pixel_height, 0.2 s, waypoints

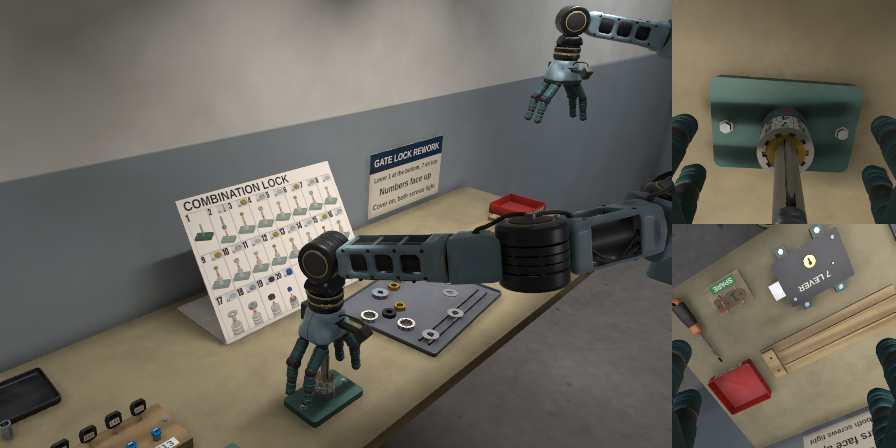R 552 281 1377, 0 100 0, -95 0 -30, 112, tips 19 -66 131, 19 66 131, -19 66 131, -19 -66 131. L -7 607 773, 0 100 -3, -65 -2 -76, 109, tips 18 63 132, 19 -62 132, -19 -62 131, -19 62 131. Base. Camera 660, 1 39 92, 100 -2 0

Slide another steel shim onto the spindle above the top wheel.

R555114379 L323356089500500500480t500489500i500511500m500512500r500488500
